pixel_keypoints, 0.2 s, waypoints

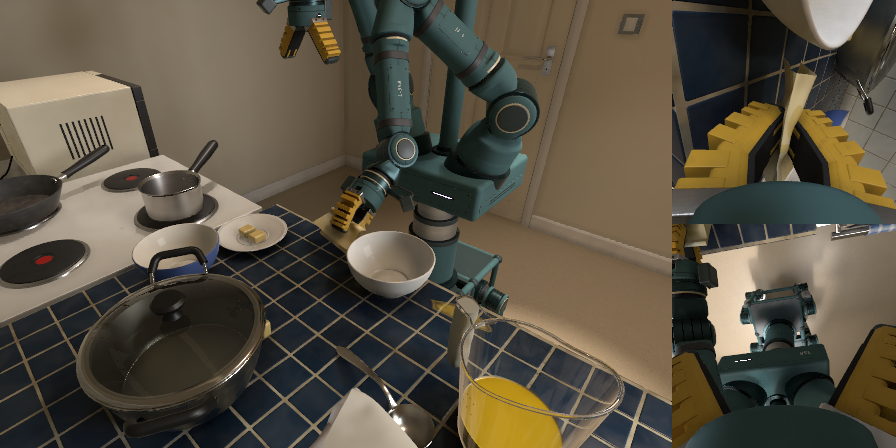R -55 -331 789, 2 86 51, -72 -34 61, 87. L 14 8 761, -57 79 -22, -41 -50 -76, 0. Camera 456, -2 -86 -51

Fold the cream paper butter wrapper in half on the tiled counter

R468153500 L542442518507506514512515520
